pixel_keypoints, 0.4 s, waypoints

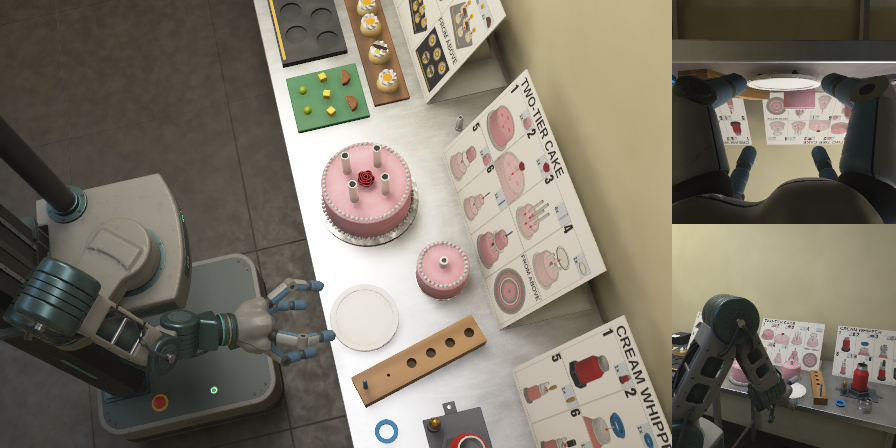R -46 187 1430, 91 -5 41, 9 -95 -30, 120, tips 0 -69 157, 69 0 158, 0 69 157, -69 0 157. Base. Camera 2286, -7 -39 -92

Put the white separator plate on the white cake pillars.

R421648495474695500484581498t500484500i516500500m500516500r484500500
